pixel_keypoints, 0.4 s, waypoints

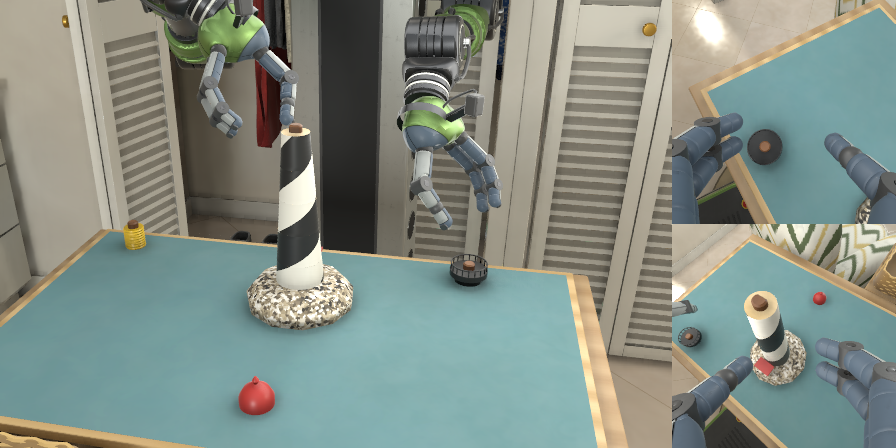R -96 -132 856, 30 93 -20, -87 19 -45, 55, tips 0 -36 146, 12 35 147, -12 35 147. L 169 -21 898, 38 92 -4, -74 28 -61, 72, tips 0 45 145, 12 -44 147, -12 -44 147. Base. Camera 499, 0 -90 -43

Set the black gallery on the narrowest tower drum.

R365227566395353563345356590t500502500i500497500m500497500 L581378564590512566636482563t500500500i500499500m500500500 B500500500
